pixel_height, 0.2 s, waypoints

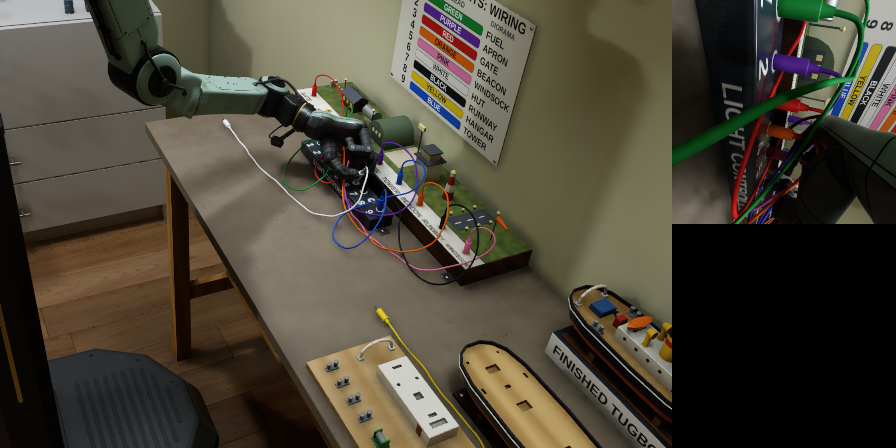R 146 859 1301, 45 45 -77, 88 -9 47, 0, tips 20 44 128, 26 67 131, 8 54 76, -13 51 68. Base. Camera 916, 6 60 79, 99 -10 0

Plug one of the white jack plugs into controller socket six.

R360177053502500502501t504516492i502483489m500500500r500500500 B500500500
